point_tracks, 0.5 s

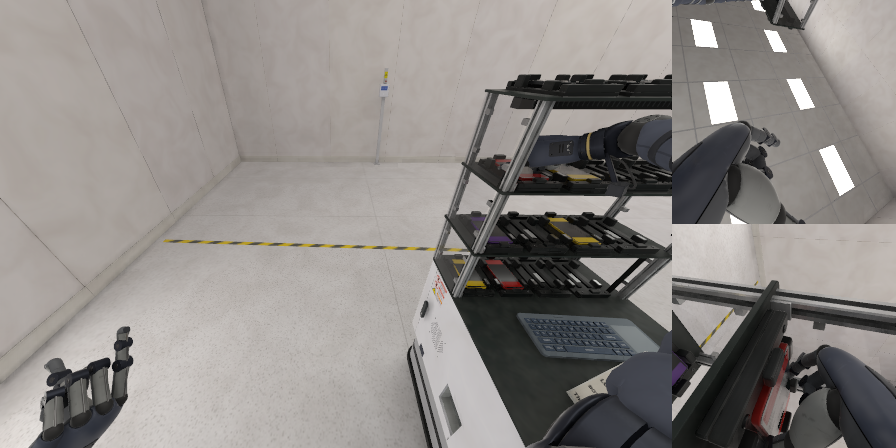R 519 -159 637, 12 3 99, -99 -9 12, 47, tips 15 6 125, 16 91 125, 7 45 62, -10 43 56, -22 42 50. L -351 181 318, -39 -87 30, -90 42 7, 72, tips 15 12 123, 15 -106 123, 6 -44 74, -10 -41 66, -22 -39 59. Base. Head -20 34. Camera 680, 0 -82 -57
0: (553.2, 152.9, 0.518)
1: (530.4, 167.7, 0.633)
2: (504.8, 166.3, 0.641)
3: (0.015, 0.006, 0.125)
4: (0.016, 0.091, 0.125)
5: (0.007, 0.045, 0.062)
6: (-0.010, 0.043, 0.056)
7: (-0.022, 0.042, 0.050)
10: (93.5, 449.3, 0.283)
11: (61.3, 362.5, 0.321)
12: (115.1, 337.6, 0.315)
13: (0.015, 0.012, 0.123)
14: (0.015, -0.106, 0.123)
15: (0.006, -0.044, 0.074)
16: (-0.010, -0.041, 0.066)
17: (-0.022, -0.039, 0.059)
base: (0.000, 0.000, 0.000)
head: (-0.351, 0.601)

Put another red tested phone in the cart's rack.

0: (553.0, 154.0, 0.519)
1: (531.2, 168.7, 0.633)
2: (503.8, 167.2, 0.642)
3: (0.016, 0.002, 0.125)
4: (0.015, 0.095, 0.125)
10: (93.6, 449.0, 0.283)
11: (61.5, 362.3, 0.322)
12: (115.0, 337.5, 0.316)
15: (0.006, -0.044, 0.073)
16: (-0.010, -0.040, 0.065)
17: (-0.021, -0.039, 0.059)
